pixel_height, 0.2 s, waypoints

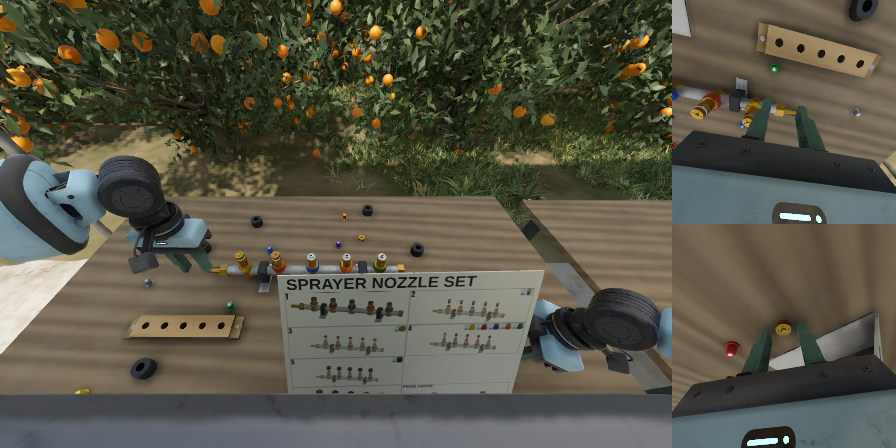R 384 547 154, -25 96 9, -36 0 -93, 36. L -298 405 267, 0 100 1, -100 0 1, 34. Base. Camera 571, 0 72 69, 100 0 0

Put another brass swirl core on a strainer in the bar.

R505344017500500500500 L195265165 B500500500
